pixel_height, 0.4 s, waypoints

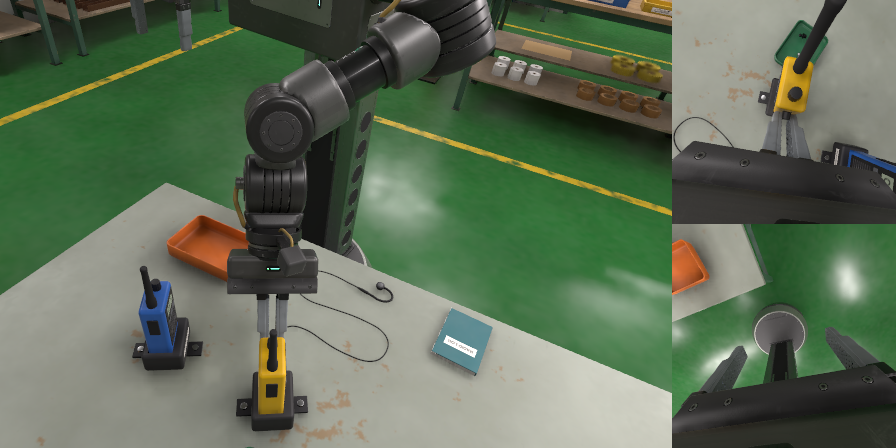R -301 317 901, 0 100 0, -85 0 53, 110. L -29 508 354, 5 87 -50, -99 0 -11, 8. Camera 599, 7 64 76, 99 -11 0

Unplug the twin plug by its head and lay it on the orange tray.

R162034282 L271325092500500500492
